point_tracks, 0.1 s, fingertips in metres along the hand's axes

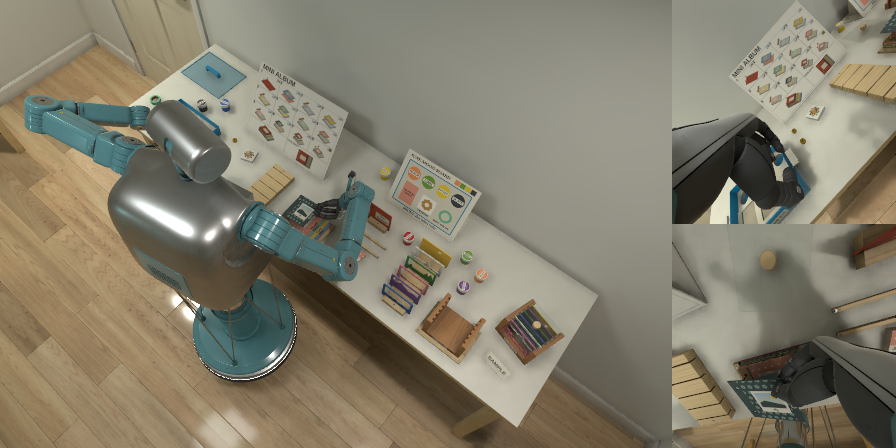R -70 -56 1816, -95 -2 32, 24 59 77, 0, tips 15 42 124, 21 53 126, 4 54 125. L -559 -304 1842, -1 49 87, -73 59 -34, 16, tips 17 -25 106, 17 -69 108, 7 -44 74. Base. Camera 2438, 1 -49 -87
0: (347.2, 208.1, 1.778)
1: (314.9, 205.9, 1.809)
2: (316.5, 209.3, 1.824)
3 thumb: (0.015, 0.042, 0.124)
4 index: (0.021, 0.053, 0.126)
5 middle: (0.004, 0.054, 0.125)
10: (174.6, 118.6, 1.737)
11: (179.2, 143.1, 1.836)
12: (187.3, 137.9, 1.848)
13 thumb: (0.017, -0.025, 0.106)
14 index: (0.017, -0.069, 0.108)
15 middle: (0.007, -0.044, 0.074)
base: (0.000, 0.000, 0.000)

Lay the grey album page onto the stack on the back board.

0: (347.3, 209.0, 1.784)
1: (315.0, 206.6, 1.813)
2: (316.4, 210.1, 1.828)
3 thumb: (0.018, 0.062, 0.116)
4 index: (0.020, 0.039, 0.119)
5 middle: (0.005, 0.048, 0.122)
10: (174.6, 118.6, 1.737)
11: (179.2, 143.0, 1.836)
12: (187.3, 137.9, 1.848)
14 index: (0.017, -0.068, 0.108)
